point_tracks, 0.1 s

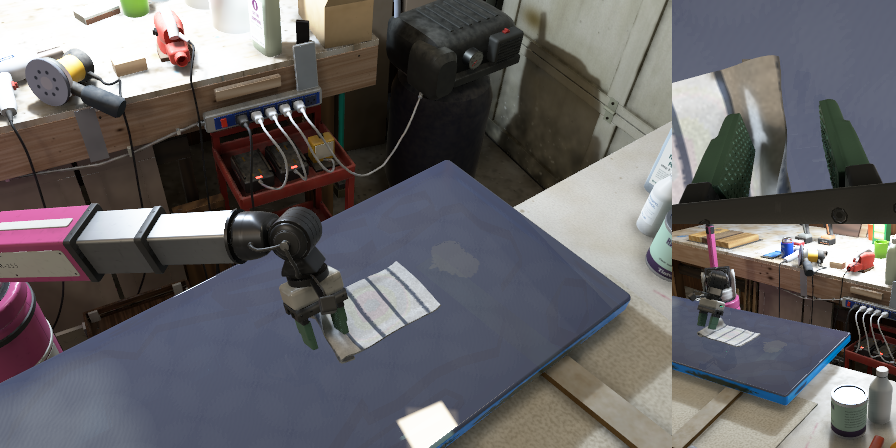R -19 183 1062, 25 91 32, -85 37 -38, 50. Camera 1867, 1 -71 -71
0: (305.0, 267.9, 1.023)
1: (341.2, 322.0, 1.075)
2: (306.1, 339.9, 1.049)

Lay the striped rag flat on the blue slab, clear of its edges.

0: (303.6, 268.4, 1.022)
1: (339.9, 322.5, 1.074)
2: (304.7, 340.4, 1.048)
